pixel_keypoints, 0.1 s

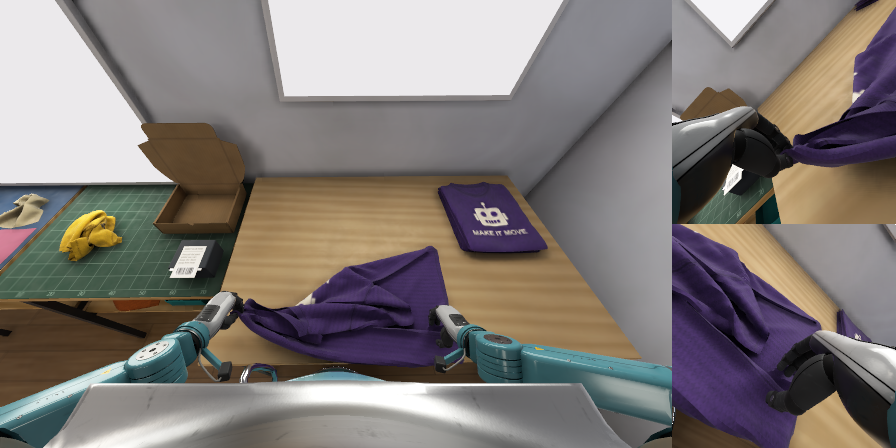R 269 288 598, 0 68 73, 4 -73 68, 35, tips 15 22 124, 21 72 125, 4 72 125. L -251 228 569, 1 47 88, -7 88 -47, 0, tips 11 -43 123, 21 -55 125, 5 -57 125. Base. Head 0 52. Camera 689, 0 -62 -79

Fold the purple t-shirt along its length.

R613635518600680512593643520t500499500i500501500m500501500 L378622499400638499402626499t510465480i499524487m500513493 B500500500
